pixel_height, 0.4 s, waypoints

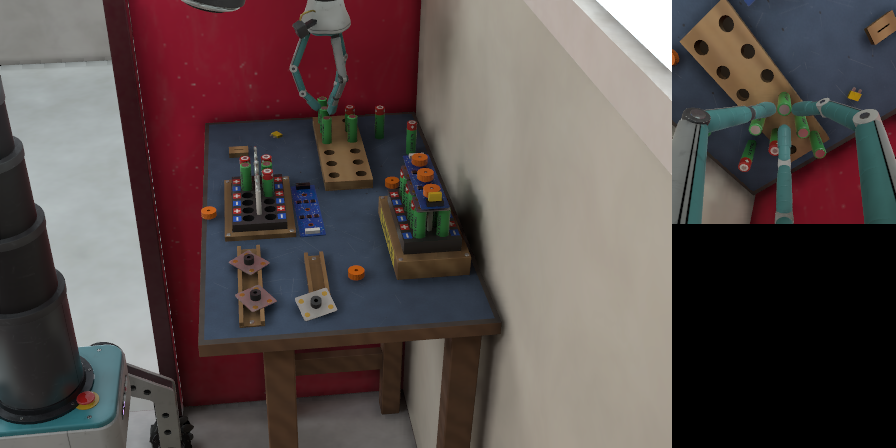R -22 709 1491, 0 100 0, -49 0 87, 21, tips 0 -17 200, 14 8 199, -14 9 199. Camera 804, 0 55 84, 100 1 0

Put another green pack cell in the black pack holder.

R326107089500500500506t500497500i503502500m497501500
